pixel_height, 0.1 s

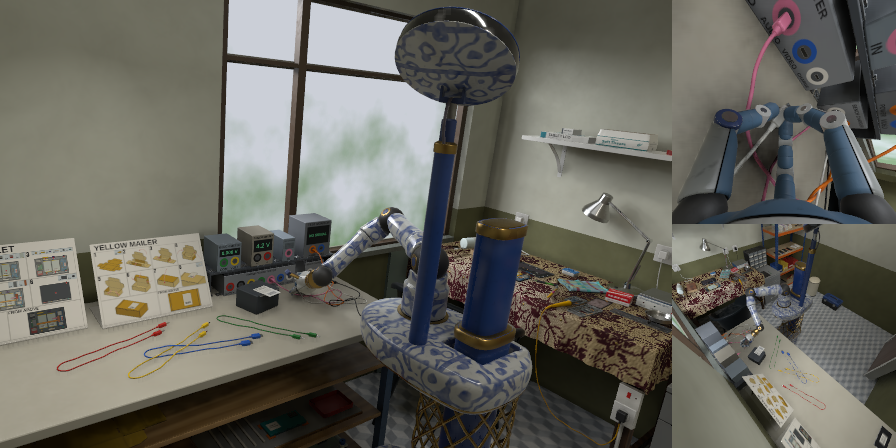R -89 789 1900, -39 51 77, 66 -43 62, 8, tips 0 -15 146, 7 4 143, -10 8 145. Base. Camera 818, 2 26 97, 100 -9 0

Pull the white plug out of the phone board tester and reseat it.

R297283041500500500492t500504498i500500500m504495497 B500500500
